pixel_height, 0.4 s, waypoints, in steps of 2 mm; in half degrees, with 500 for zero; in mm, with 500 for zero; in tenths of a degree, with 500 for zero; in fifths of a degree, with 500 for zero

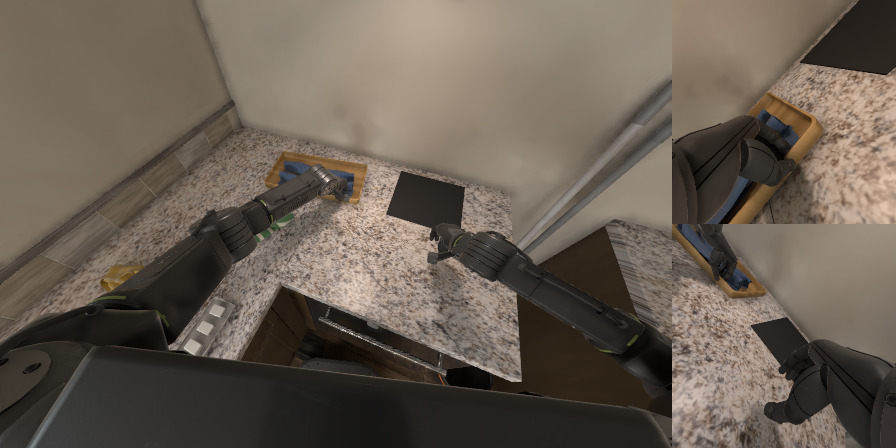R 265 524 299, 1 100 9, 10 -10 99, 39, tips 12 14 105, 18 66 105, 3 65 105, -10 66 102, -23 68 92. L 15 604 546, 2 100 4, -45 4 -89, 0, tips 15 -37 102, 19 -49 105, 4 -47 104, -11 -44 102, -24 -47 92. Base. Head 6 54. Camera 1542, 0 81 58, 100 0 0

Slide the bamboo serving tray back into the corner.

R434246509500500500501t500500500i500500500m500500500r500500500l500500500 L337196469500502500500t497475485i498519490m500507497r501501500l500500500 B500500500
